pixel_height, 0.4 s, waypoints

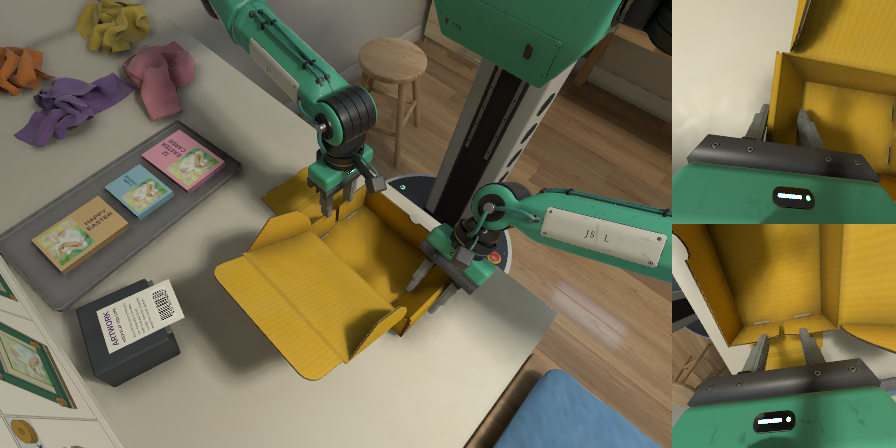R 34 629 469, 0 100 -2, -72 -2 -69, 45. L 186 666 301, -41 86 -32, -67 -4 75, 42. Base. Camera 710, 4 83 55, 100 -5 0

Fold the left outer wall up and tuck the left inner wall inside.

R337204065502500498501 L422300035490497504499 B500500500
